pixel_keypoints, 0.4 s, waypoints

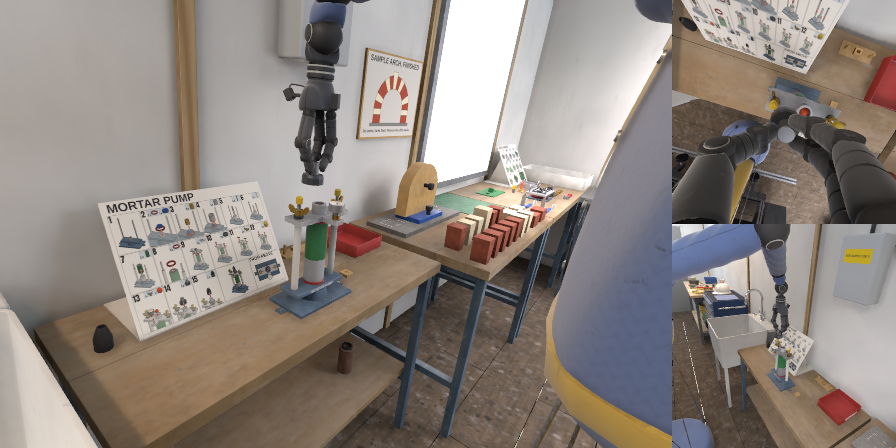R -52 -143 867, -10 94 32, 44 -25 87, 11, tips 0 -18 176, 15 15 178, -15 16 178. Base. Camera 528, 9 -94 -33

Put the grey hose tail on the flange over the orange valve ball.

R488351560482428563486426552t500517493i500487495m500485494 B500500499
